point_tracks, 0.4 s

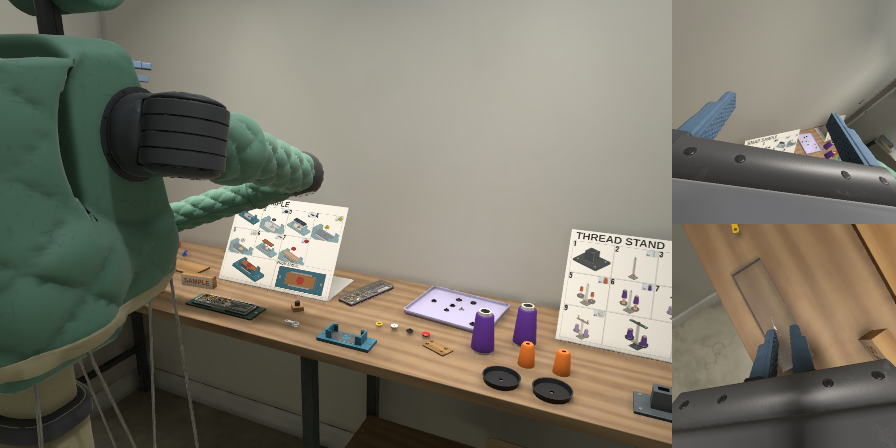R -604 146 1719, -37 70 61, 71 -21 67, 16. L -599 -476 1704, 92 1 39, 39 -7 -92, 110. Base. Camera 711, -1 -96 -29
0: (151.1, 243.2, 1.646)
1: (139.7, 270.5, 1.707)
2: (150.3, 267.5, 1.731)
10: (103.5, 67.5, 1.657)
11: (146.4, 65.0, 1.644)
12: (143.6, 78.4, 1.763)
base: (0.000, 0.000, 0.000)

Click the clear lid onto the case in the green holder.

0: (146.6, 245.4, 1.678)
1: (130.5, 273.3, 1.723)
2: (139.3, 269.6, 1.752)
10: (103.4, 67.5, 1.657)
11: (146.3, 65.1, 1.644)
12: (143.5, 78.4, 1.764)
